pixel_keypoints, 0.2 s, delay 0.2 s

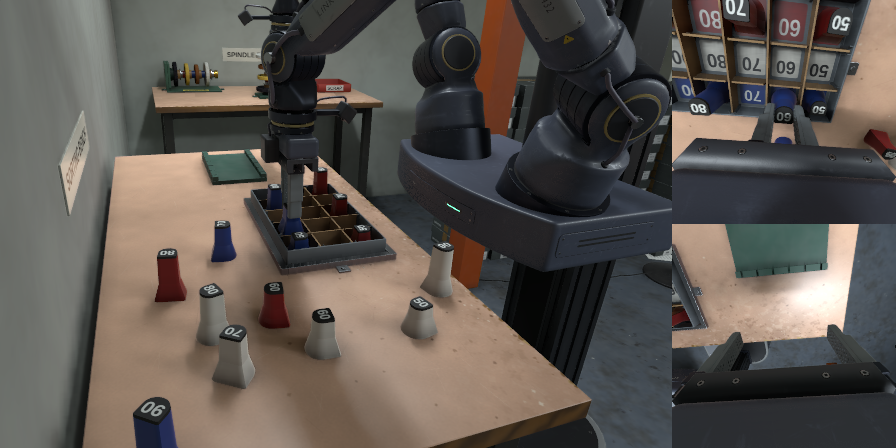R -113 -304 1110, -5 91 41, -35 -40 85, 110. L -70 -28 777, -5 91 41, 35 40 -85, 23. Base. Camera 364, 5 -91 -41

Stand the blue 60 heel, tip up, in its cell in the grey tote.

R449211500 L455380512460501503450480519 B500500500
